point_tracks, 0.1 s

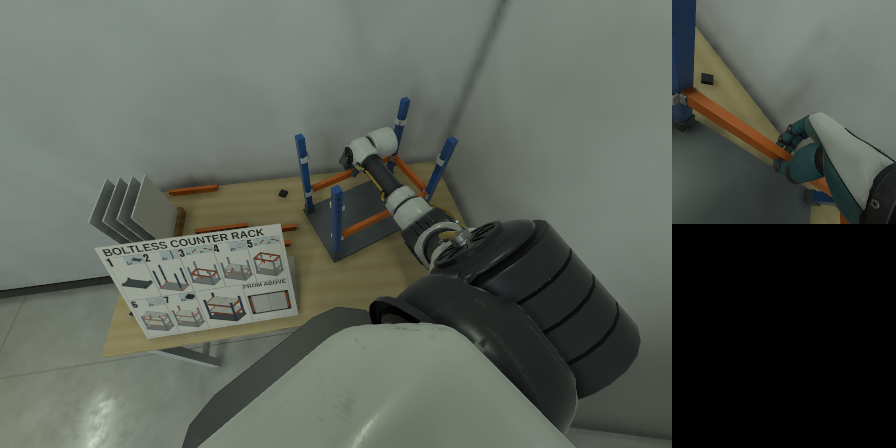R 56 -179 922, 1 53 85, -49 -74 47, 9, tips 15 35 124, 24 59 125, 6 59 125, -10 41 58, -21 38 54. Base. Head -38 57. Camera 809, 0 -54 -84
0: (353.0, 143.1, 0.821)
1: (353.5, 173.3, 0.916)
2: (349.2, 167.8, 0.929)
3: (0.015, 0.035, 0.124)
4: (0.024, 0.059, 0.125)
5: (0.006, 0.059, 0.125)
6: (-0.010, 0.041, 0.058)
7: (-0.021, 0.038, 0.054)
base: (0.000, 0.000, 0.000)
head: (-0.671, 0.999)

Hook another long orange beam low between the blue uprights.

0: (353.1, 143.2, 0.821)
1: (352.9, 172.6, 0.918)
2: (349.9, 168.8, 0.928)
3: (0.016, 0.035, 0.124)
4: (0.024, 0.058, 0.125)
5: (0.006, 0.058, 0.125)
7: (-0.020, 0.038, 0.054)
head: (-0.672, 0.996)
